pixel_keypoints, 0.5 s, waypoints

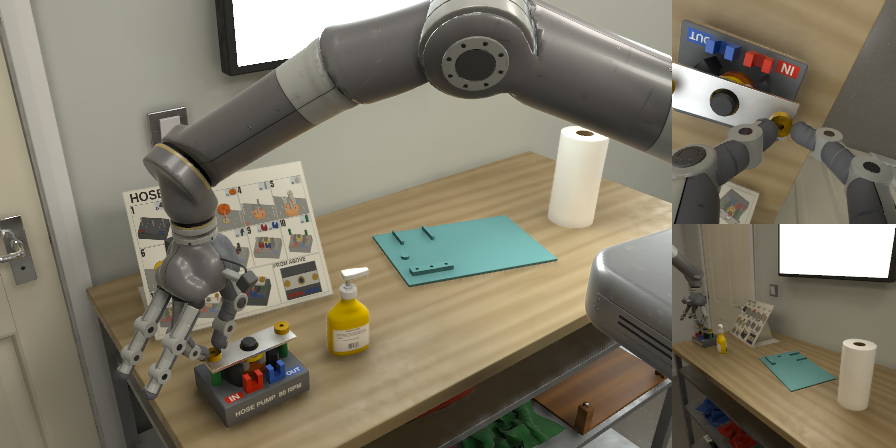R -185 172 937, 2 89 46, -63 37 -68, 10, tips 0 -18 176, 30 125 157, 0 16 178, -30 124 157. Base. Camera 1535, -1 -89 -46

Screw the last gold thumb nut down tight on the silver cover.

R364571501380670497368679505t500507500i500500500m500491499r500500500 B500500500
